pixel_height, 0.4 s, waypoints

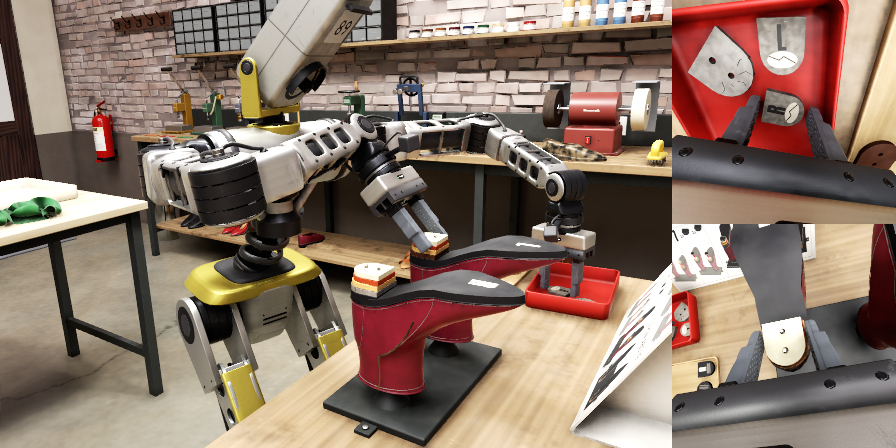R 140 263 848, 55 74 -38, -57 0 -82, 48. L 439 442 1070, 1 100 0, -65 1 76, 54. Base. Camera 462, -1 26 96, 100 4 0

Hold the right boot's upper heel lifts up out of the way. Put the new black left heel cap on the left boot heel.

R430238199500499500513 L559276040499499501500
